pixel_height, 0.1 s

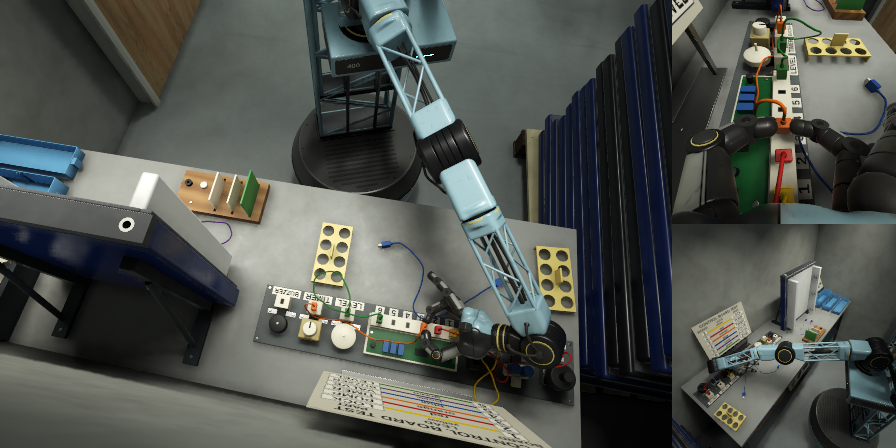R 196 1069 136, -82 54 20, 24 0 97, 13, tips 0 -20 157, 30 126 155, 0 16 160, -30 126 155. Base. Camera 1140, -3 93 37, 100 3 0

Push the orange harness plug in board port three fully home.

R422325064500500500487t500516490i500499501m500471481r500500501 B500500500
